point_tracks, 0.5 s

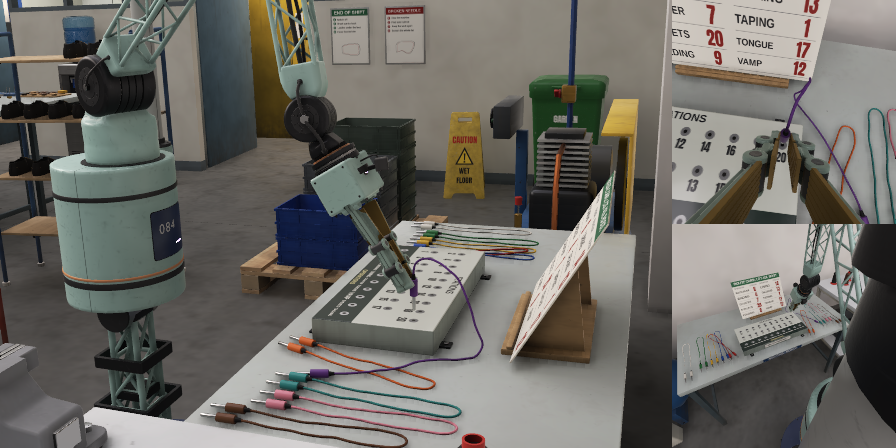R 124 98 1517, 50 86 5, -35 26 -90, 14. Base. Camera 633, -4 -96 -26
0: (369.3, 220.1, 1.511)
1: (404.1, 273.2, 1.532)
2: (399.2, 278.9, 1.502)
base: (0.000, 0.000, 0.000)

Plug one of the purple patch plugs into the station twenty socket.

0: (369.0, 222.5, 1.511)
1: (402.9, 276.6, 1.527)
2: (399.9, 280.1, 1.508)
